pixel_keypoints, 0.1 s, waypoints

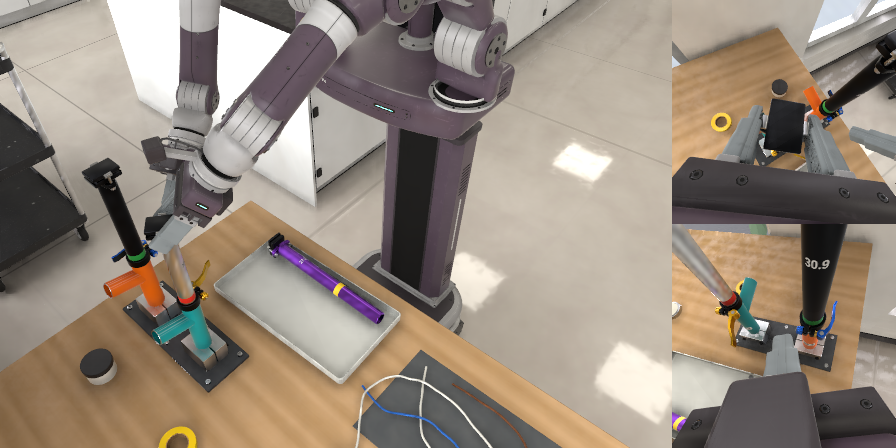R -301 -16 977, -22 97 -7, -95 -19 23, 0. L -254 9 797, -65 61 45, -15 -69 71, 48. Base. Camera 899, -3 -71 -70

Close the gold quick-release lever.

R367403489357502489347499488 L373430503331487498327528508 B500500500
